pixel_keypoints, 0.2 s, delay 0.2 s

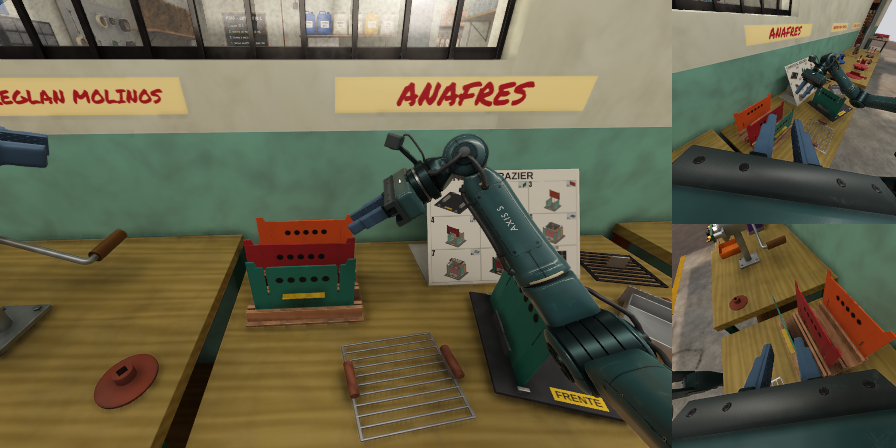R 40 -5 506, -78 47 41, 14 -51 85, 30. L -302 -74 266, 73 -3 68, 59 52 -61, 22. Base. Camera 546, 0 -86 -52

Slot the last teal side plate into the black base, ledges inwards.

R522470596478536581480515575 L069347499193399499197376499 B500500500
